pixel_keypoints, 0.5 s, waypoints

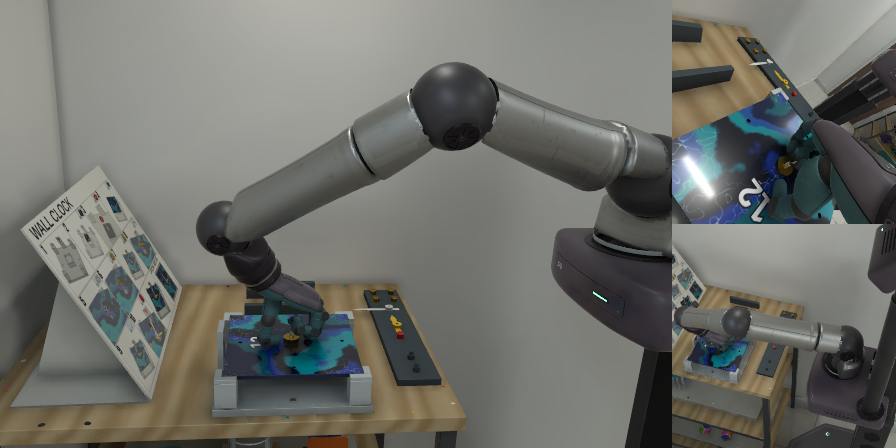R -69 189 968, -4 96 28, 89 -9 45, 23, tips 16 20 106, 17 73 107, 6 43 73, -10 40 64, -21 39 59. Base. Camera 1352, 4 -96 -28

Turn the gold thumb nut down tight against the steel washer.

R457569501458686489453665515t501499500i500501501m500500501r500501501l500500500 B500500500
